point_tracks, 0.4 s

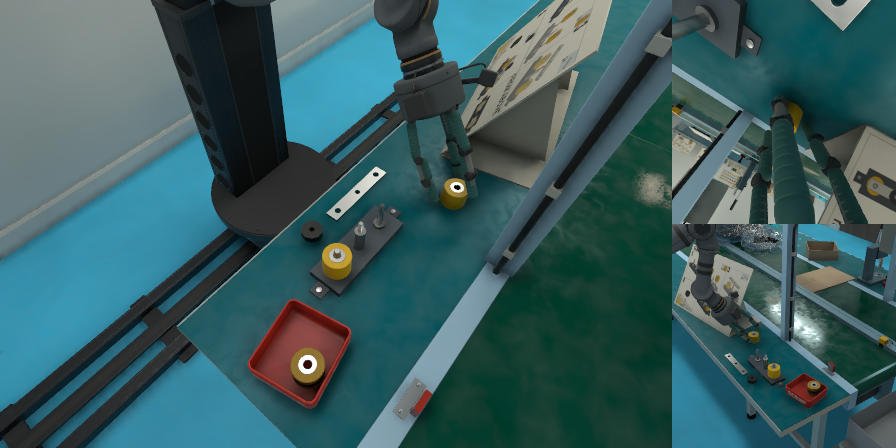R 205 -63 680, 35 87 36, -46 -17 87, 60. Camera 1299, 1 -57 -82
0: (435.9, 119.8, 0.637)
1: (471.5, 188.6, 0.645)
2: (438.0, 184.4, 0.714)

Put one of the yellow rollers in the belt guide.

0: (435.7, 120.4, 0.638)
1: (467.3, 188.7, 0.653)
2: (441.0, 185.3, 0.708)
